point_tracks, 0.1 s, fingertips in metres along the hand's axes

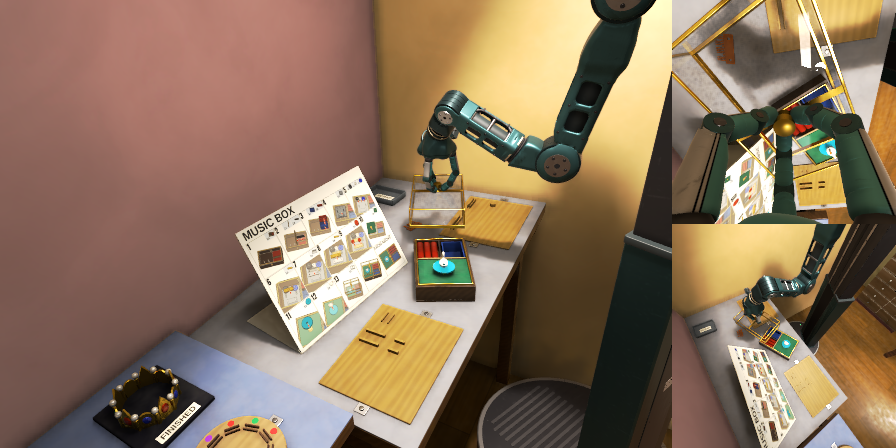R 275 -103 1265, 11 86 49, 32 44 -84, 15, tips 0 -16 151, 14 8 151, -13 7 151. Base. Camera 734, -10 -87 -48
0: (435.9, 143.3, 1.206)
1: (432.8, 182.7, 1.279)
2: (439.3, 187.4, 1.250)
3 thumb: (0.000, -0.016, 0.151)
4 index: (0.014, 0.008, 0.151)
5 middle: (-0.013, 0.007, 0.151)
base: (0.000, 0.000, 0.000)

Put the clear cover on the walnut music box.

0: (437.6, 151.8, 1.158)
1: (435.5, 193.5, 1.225)
2: (439.6, 196.4, 1.208)
3 thumb: (0.000, -0.003, 0.145)
4 index: (-0.002, -0.003, 0.142)
5 middle: (0.002, -0.004, 0.142)
